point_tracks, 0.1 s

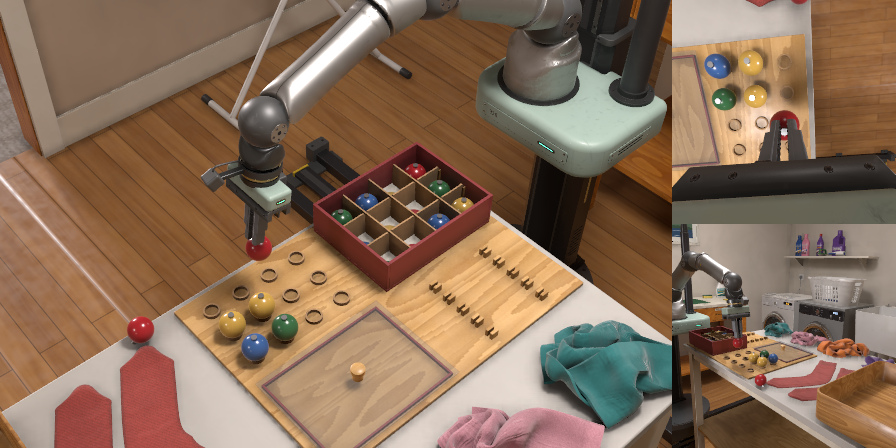R -134 17 1570, -11 76 64, -65 -54 53, 8. Base. Camera 1275, -1 -70 -72
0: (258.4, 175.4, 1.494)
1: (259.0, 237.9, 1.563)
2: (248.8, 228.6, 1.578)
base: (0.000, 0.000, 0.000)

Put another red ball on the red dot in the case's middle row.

0: (284.8, 162.1, 1.506)
1: (283.1, 223.2, 1.578)
2: (275.7, 216.7, 1.588)
